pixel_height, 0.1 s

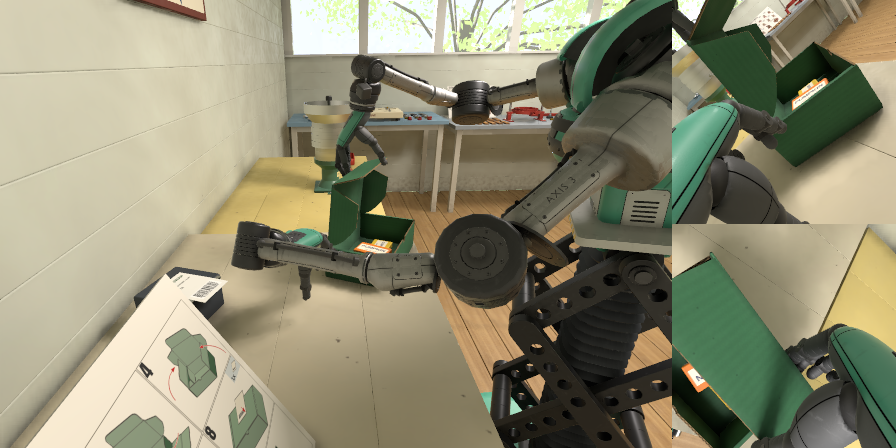R 70 238 892, 48 88 1, -87 47 13, 77, tips 15 5 126, 21 99 126, 4 95 126, -12 95 122, -28 95 107. L -42 391 668, 18 91 37, -41 41 -82, 93, tips 16 10 124, 24 -103 125, 6 -94 127, -10 -40 66, -22 -39 60. Base. Camera 470, -1 40 92, 100 1 0

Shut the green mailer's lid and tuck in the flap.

R367167228493484503454t501533497i500480501m500494499r500499500l500502500 L314267087499495501503t500500500i500499500m500490498r500500500l500500500 B500500500
